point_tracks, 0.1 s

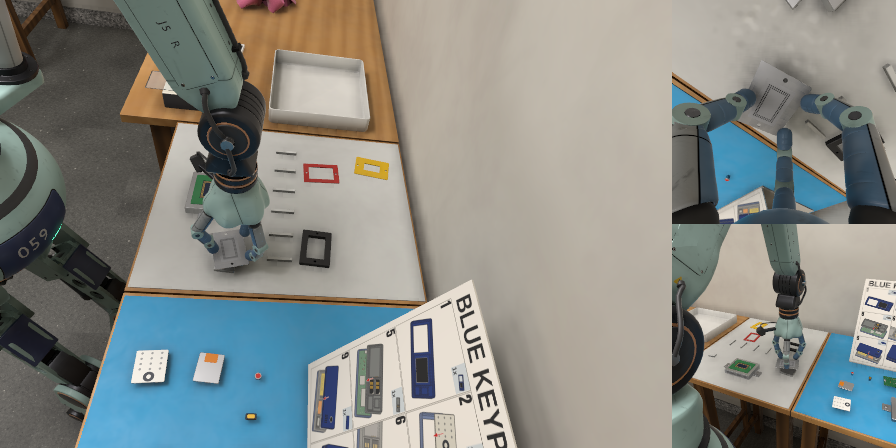R -161 30 714, -15 62 77, 94 -15 30, 47, tips 0 -40 147, 24 14 148, -23 14 148. Base. Camera 638, 15 -62 -77
0: (235.5, 192.2, 0.622)
1: (216.8, 244.4, 0.704)
2: (257.7, 238.0, 0.724)
3: (0.000, -0.040, 0.147)
4: (0.024, 0.014, 0.148)
5: (-0.023, 0.014, 0.148)
base: (0.000, 0.000, 0.000)

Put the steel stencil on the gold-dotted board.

0: (230.5, 169.2, 0.620)
1: (213.5, 223.3, 0.704)
2: (252.4, 219.3, 0.721)
3: (0.000, -0.035, 0.146)
4: (0.024, 0.012, 0.148)
5: (-0.024, 0.012, 0.148)
